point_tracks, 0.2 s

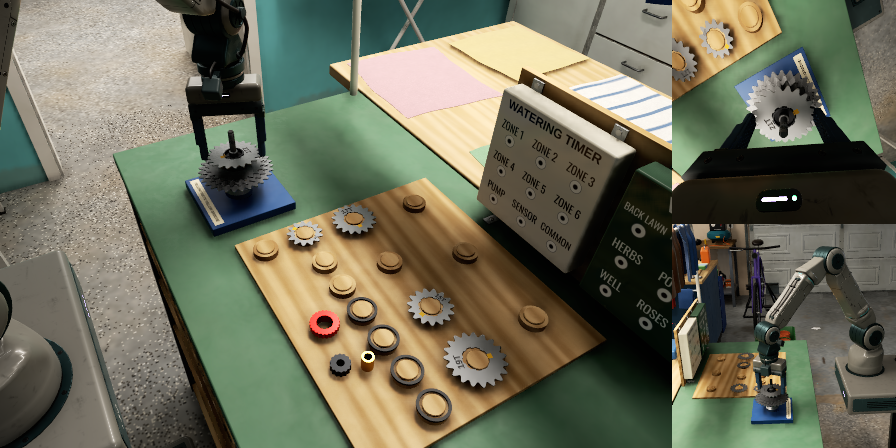R -171 -124 869, 0 79 62, -99 7 -9, 83. Base. Camera 1461, 1 -74 -67
0: (222.4, 79.4, 0.795)
1: (263.4, 146.7, 0.873)
2: (200.5, 150.5, 0.864)
base: (0.000, 0.000, 0.000)

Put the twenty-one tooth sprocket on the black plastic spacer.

0: (222.9, 83.6, 0.795)
1: (260.7, 149.5, 0.876)
2: (204.1, 152.9, 0.868)
